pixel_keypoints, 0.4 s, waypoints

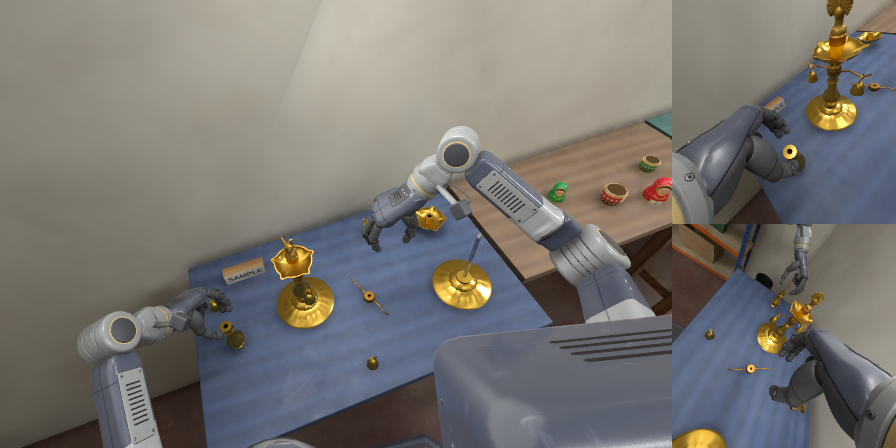R 117 36 758, 9 64 77, -98 18 -4, 47, tips 15 16 124, 24 78 125, 6 78 125, -10 40 66, -21 39 59. L -249 209 778, 43 59 69, -5 77 -63, 45, tips 15 -17 124, 24 -77 125, 7 -77 125, -10 -40 65, -21 -39 59. Base. Camera 842, -8 -63 -77

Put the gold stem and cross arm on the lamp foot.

R537514588549549591525576564t500500500i500500500m500500500r500500500l500500500 L344606500381667497388620502t500501500i500500500m500500500r500500500l500500500 B500500500
